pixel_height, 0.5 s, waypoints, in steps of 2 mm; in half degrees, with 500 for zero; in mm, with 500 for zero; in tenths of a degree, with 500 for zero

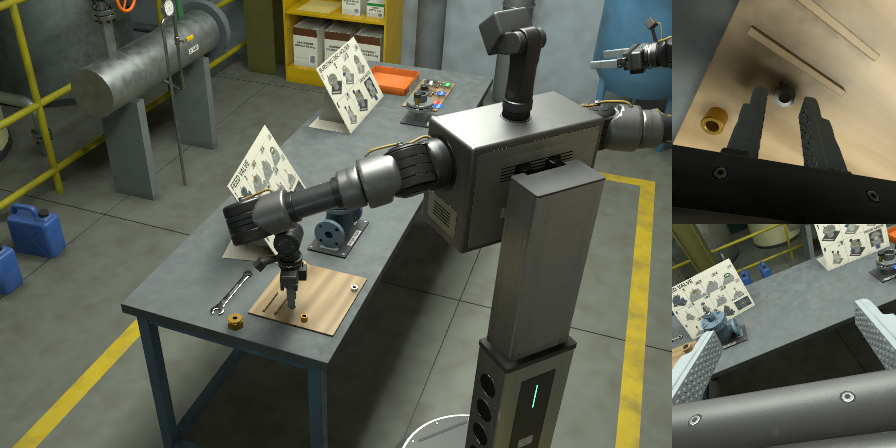R 750 725 1935, -79 29 54, 57 4 82, 110. L -131 1280 1552, 0 100 -1, 3 1 100, 28. Base. Camera 2118, 0 55 83, 100 0 0

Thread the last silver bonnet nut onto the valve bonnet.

R601058697 L291302412500500500500 B500500500
